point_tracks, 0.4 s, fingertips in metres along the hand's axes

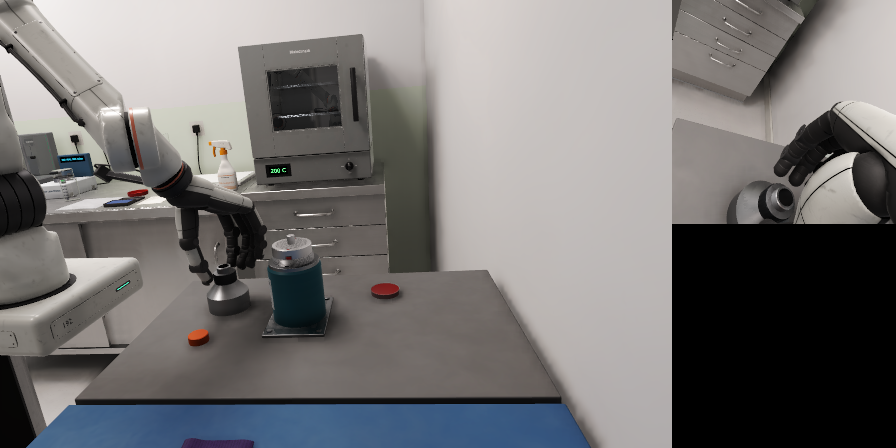R -215 79 823, 10 94 32, 50 -32 81, 52, tips 22 31 176, 30 104 178, 5 105 178, -18 106 173, -39 109 156. Base. Camera 370, -8 -96 -28
0: (207.3, 203.6, 0.785)
1: (205.3, 273.3, 0.794)
2: (232.7, 257.7, 0.852)
3 thumb: (0.022, 0.031, 0.176)
4 index: (0.030, 0.104, 0.178)
5 middle: (0.005, 0.105, 0.178)
6 ring: (-0.018, 0.106, 0.173)
7 little: (-0.039, 0.109, 0.156)
base: (0.000, 0.000, 0.000)

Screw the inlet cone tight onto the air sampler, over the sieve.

0: (207.8, 207.9, 0.787)
1: (205.5, 277.6, 0.795)
2: (233.9, 261.2, 0.856)
3 thumb: (0.022, 0.028, 0.176)
4 index: (0.029, 0.105, 0.178)
6 ring: (-0.018, 0.105, 0.173)
7 little: (-0.039, 0.108, 0.156)
